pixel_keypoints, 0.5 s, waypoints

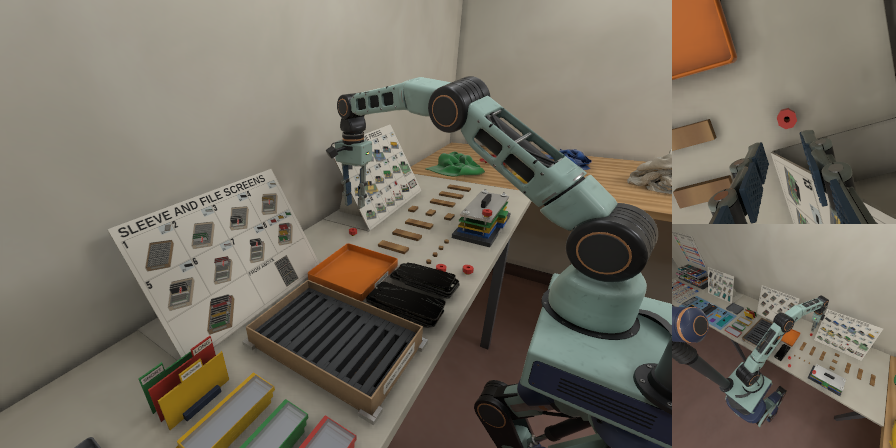R 58 -76 1105, 4 90 43, -80 -23 55, 36. Base. Camera 1360, -5 -90 -44

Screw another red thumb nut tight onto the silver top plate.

R515439529523495530508490527 B500500500
